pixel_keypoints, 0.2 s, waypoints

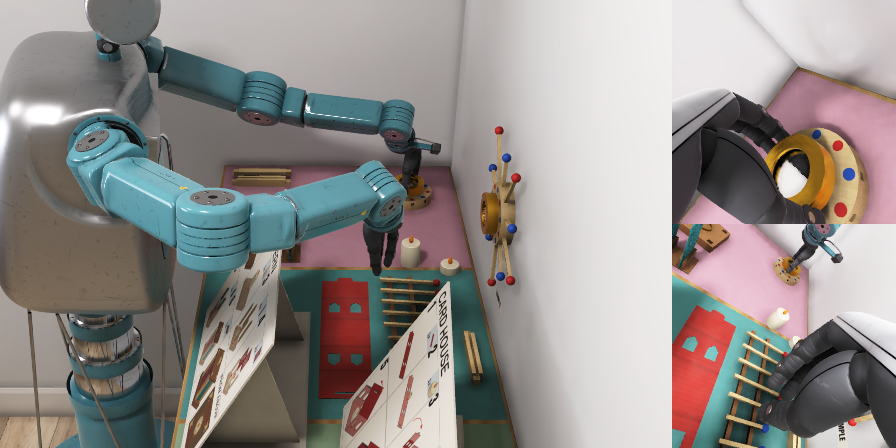R 72 64 1569, -2 85 52, 30 -50 82, 12, tips 15 33 125, 21 60 125, 4 60 125. L 162 -95 2106, -2 85 53, -26 51 -82, 66, tips 15 -6 125, 21 -88 126, 4 -87 125. Base. Camera 1067, 1 -85 -52

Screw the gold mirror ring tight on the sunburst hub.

R545463500540564499545547501t500500500i500500500m500500500 L574363500560448501581423499t500501500i500498500m500499500 B500500500
